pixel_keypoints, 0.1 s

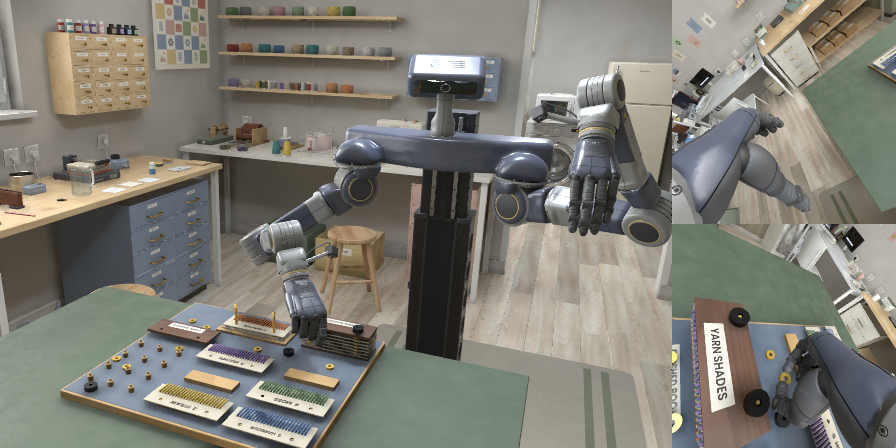R -52 255 1237, -3 96 28, 45 27 -85, 5, tips 17 32 107, 18 60 107, 6 44 64, -10 41 57, -22 40 51. L 423 -11 1017, -3 96 29, 36 -26 90, 96, tips 15 12 123, 21 -106 124, 4 -106 125, -13 -107 122, -28 -104 102. Base. Camera 1482, 3 -96 -29

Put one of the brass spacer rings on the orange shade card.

R468579508465655505470659510t502512494i502489494m500500500r500501499l500501499 L748388500 B500500500
